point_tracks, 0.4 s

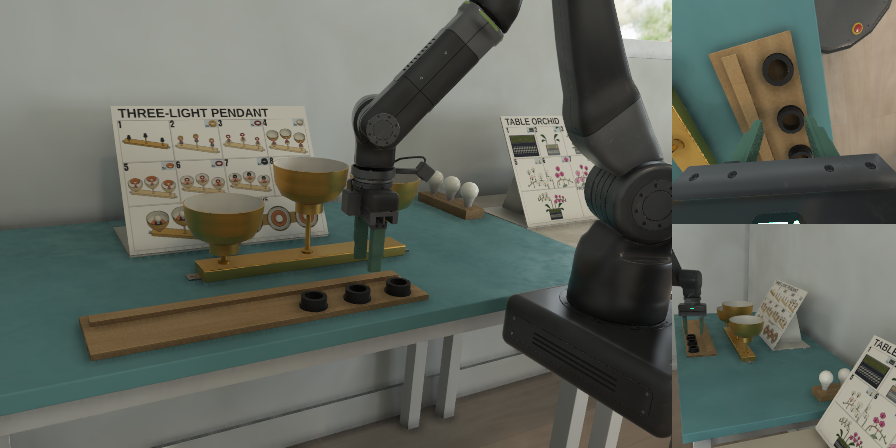R 51 55 1001, -5 96 29, 32 29 -90, 52. Base. Camera 416, 6 -96 -29
0: (371.3, 185.1, 0.966)
1: (358.3, 249.3, 1.034)
2: (374.7, 264.4, 0.969)
base: (0.000, 0.000, 0.000)

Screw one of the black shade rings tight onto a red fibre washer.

0: (363.5, 196.4, 0.957)
1: (347.4, 260.9, 1.022)
2: (369.7, 276.1, 0.961)
